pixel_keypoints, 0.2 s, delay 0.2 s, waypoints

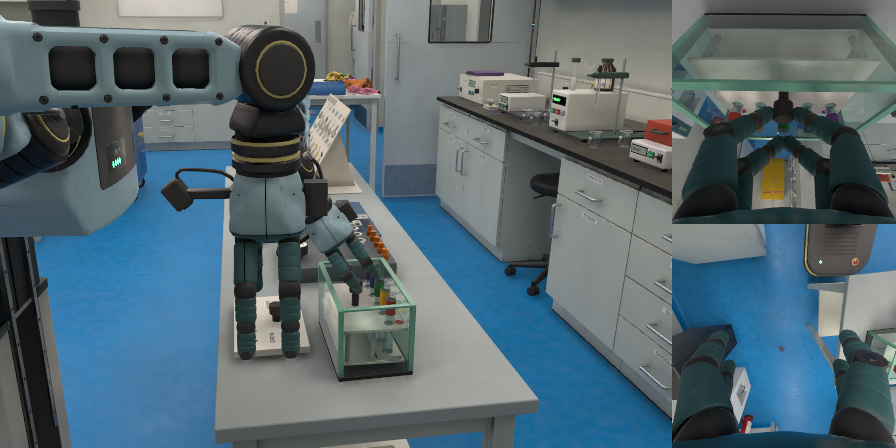R -61 79 588, -1 95 32, -6 -32 95, 112, tips 19 -66 131, 19 66 131, -19 66 131, -19 -66 131. L 44 85 1028, 54 76 35, -17 -30 94, 16, tips 18 15 131, 19 -17 131, -19 -5 130, -19 6 130. Base. Camera 540, 0 -95 -32

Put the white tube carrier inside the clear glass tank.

R430438501431673501437580501 L486502504523581497526588510t500489496i500518492m500517491r500483491 B500499500
